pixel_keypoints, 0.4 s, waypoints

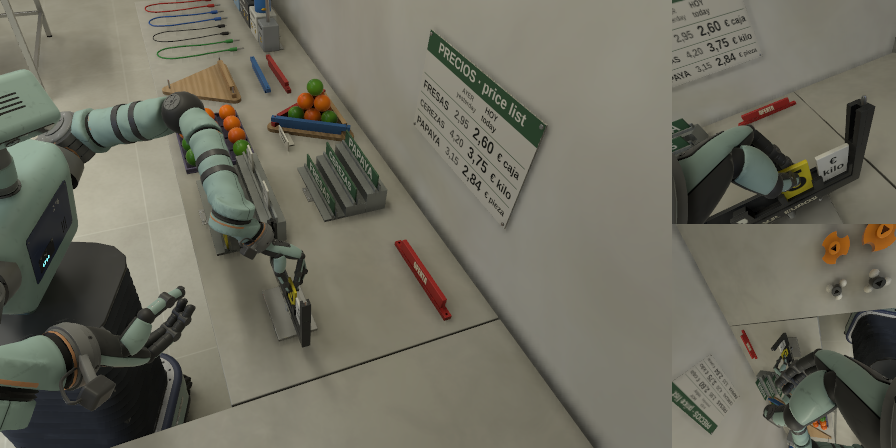R -185 94 580, 60 -63 49, -2 60 80, 24, tips 13 21 104, 18 57 105, 4 58 105. L -88 129 1011, 10 94 33, -89 23 -40, 0, tips 13 -31 104, 17 -43 105, 3 -45 105. Base. Camera 922, 5 -71 -70

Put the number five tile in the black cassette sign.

R260735500341604504348627498t500501500i500499500m500499499 L449512500453593503460591500t505483493i500507497m500502499 B500500499
